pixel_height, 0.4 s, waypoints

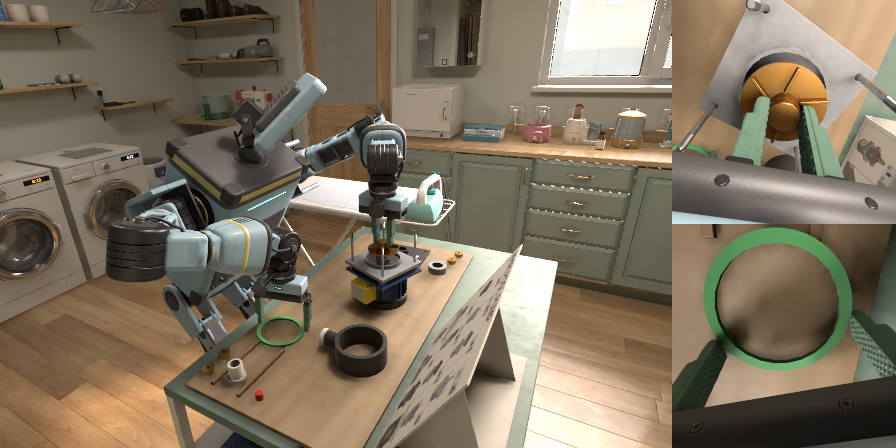R -155 607 831, -5 100 -4, -96 -4 26, 108. L 99 451 945, 1 100 1, 85 0 -53, 26. Base. Camera 633, -2 39 92, 100 5 0

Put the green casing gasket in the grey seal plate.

R282322025501500500501 L382240179500501500487 B500500500
